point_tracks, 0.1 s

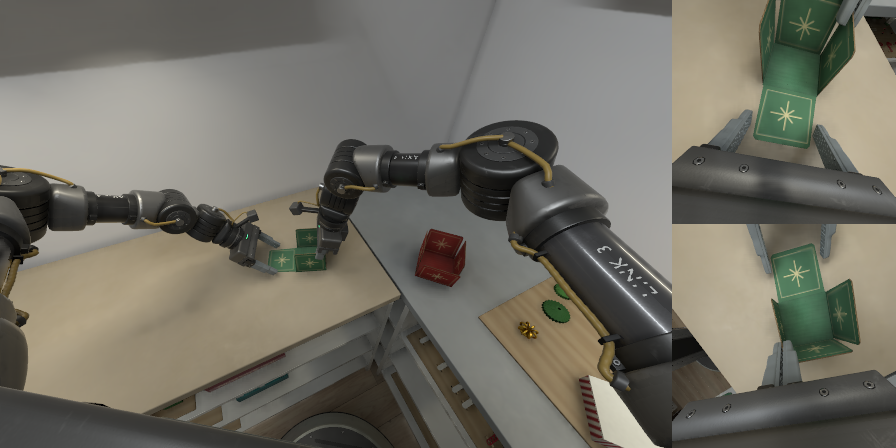R -43 79 672, -25 68 69, -7 -72 69, 1. L -182 97 743, 67 48 57, 7 72 -69, 85. Base. Camera 1422, 0 -69 -73
0: (329.8, 221.7, 0.589)
1: (318.9, 256.0, 0.664)
2: (318.7, 249.6, 0.679)
10: (236.3, 238.0, 0.674)
11: (271.0, 271.6, 0.707)
12: (274.5, 242.2, 0.779)
base: (0.000, 0.000, 0.000)

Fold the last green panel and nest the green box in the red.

0: (329.8, 221.5, 0.590)
1: (319.0, 255.7, 0.665)
2: (318.8, 249.6, 0.679)
10: (236.5, 238.2, 0.675)
11: (271.5, 268.8, 0.715)
12: (274.3, 244.9, 0.774)
